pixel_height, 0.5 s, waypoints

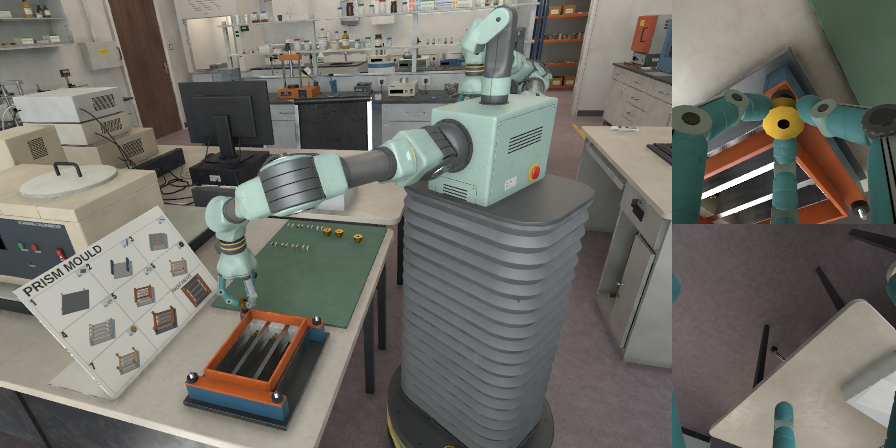R 441 319 1380, 0 100 0, -99 0 12, 142, tips 0 -82 147, 71 41 147, -71 41 147. L -264 600 808, 0 100 1, 33 -1 94, 21, tips 0 18 144, 16 -9 145, -17 -9 145. Base. Camera 692, -3 44 90, 100 6 0

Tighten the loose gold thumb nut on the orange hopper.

R469120373500500500500 L244300093500633501485t500475484i466517475m535519473 B500500500
